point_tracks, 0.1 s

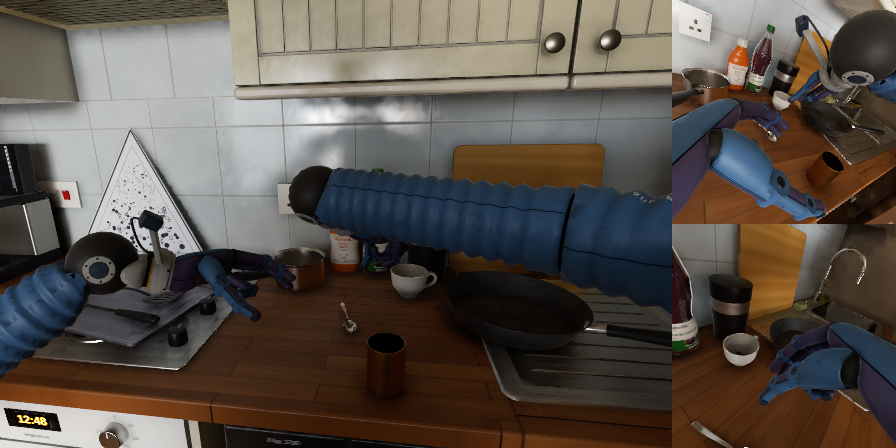R 76 72 738, 5 69 72, 97 -21 13, 25, tips 15 21 144, 23 61 142, 6 61 142, -9 31 71. L -100 108 573, 89 44 -15, -28 26 -92, 100, tips 15 16 141, 23 -98 142, 7 -99 143, -9 -32 70. Camera 1321, -2 -96 -27
0: (375.1, 216.6, 0.651)
1: (362.6, 262.1, 0.735)
2: (384.4, 257.0, 0.741)
3: (0.015, 0.021, 0.144)
4: (0.023, 0.061, 0.142)
5: (0.006, 0.061, 0.142)
6: (-0.009, 0.031, 0.071)
10: (204.1, 258.2, 0.590)
11: (250.4, 313.1, 0.517)
12: (285.6, 278.3, 0.628)
13: (0.015, 0.016, 0.141)
14: (0.023, -0.098, 0.142)
15: (0.007, -0.099, 0.143)
16: (-0.009, -0.032, 0.070)

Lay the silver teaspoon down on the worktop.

done
